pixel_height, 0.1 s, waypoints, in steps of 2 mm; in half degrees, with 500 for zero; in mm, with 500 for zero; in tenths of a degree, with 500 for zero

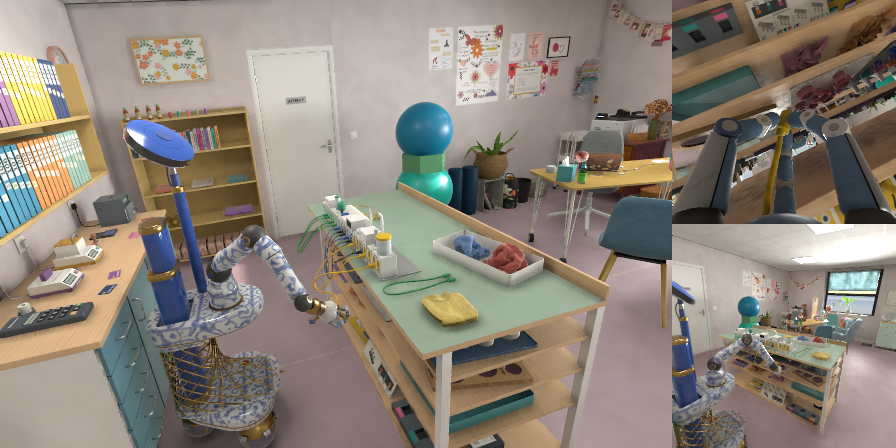R -44 950 1325, 60 66 46, 19 -67 72, 11, tips 0 -14 145, 12 6 145, -11 9 146. Base. Camera 1660, -3 36 93, 100 8 0

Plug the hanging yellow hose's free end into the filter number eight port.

R339298388536532518507t500523486i471483476m530481475 B500500500
